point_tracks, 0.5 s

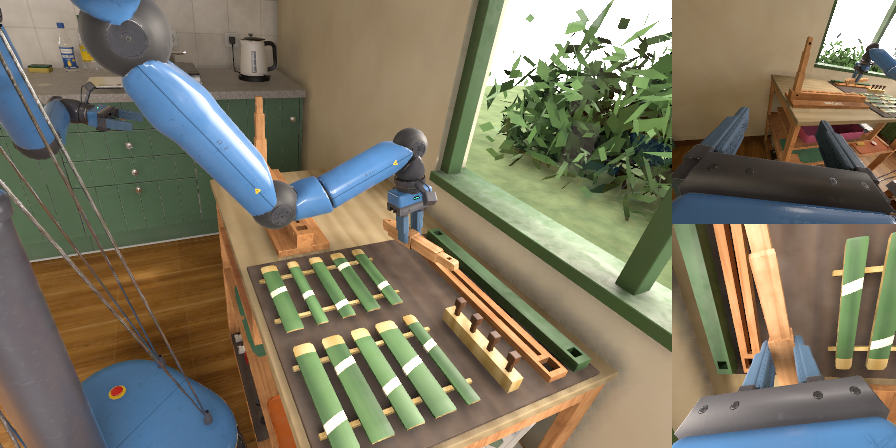R 180 26 942, 9 88 47, -87 30 -40, 29. L -674 -341 1286, 97 13 20, 11 52 -85, 94. Base. Camera 589, 7 -85 -52
0: (408.6, 188.2, 0.886)
1: (416.5, 230.5, 0.952)
2: (400.5, 236.7, 0.932)
10: (93.3, 113.9, 1.262)
11: (126.8, 125.8, 1.238)
12: (138.3, 115.7, 1.335)
base: (0.000, 0.000, 0.000)

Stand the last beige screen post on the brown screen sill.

0: (372.3, 176.2, 0.890)
1: (392.0, 218.1, 0.940)
2: (386.7, 222.4, 0.930)
10: (93.1, 113.9, 1.262)
11: (126.6, 125.8, 1.238)
12: (138.2, 115.7, 1.335)
